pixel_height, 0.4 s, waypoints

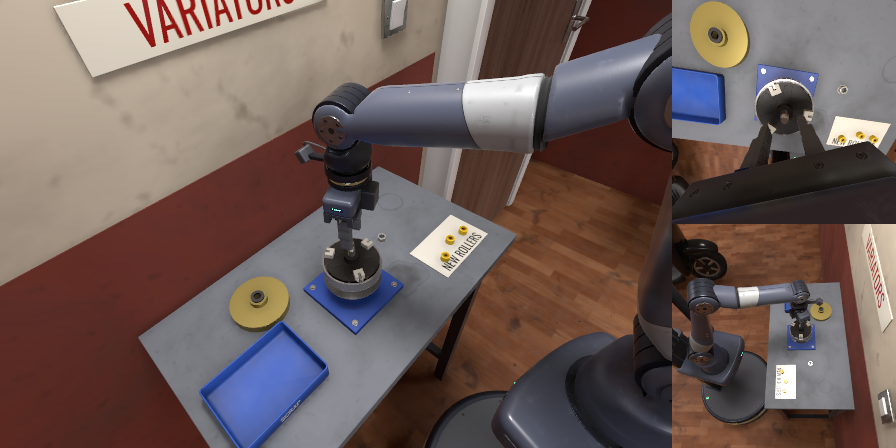R -2 456 429, 0 100 0, 33 0 94, 39. Camera 631, -4 71 70, 100 6 0

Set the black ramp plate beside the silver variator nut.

R351252121500505500500
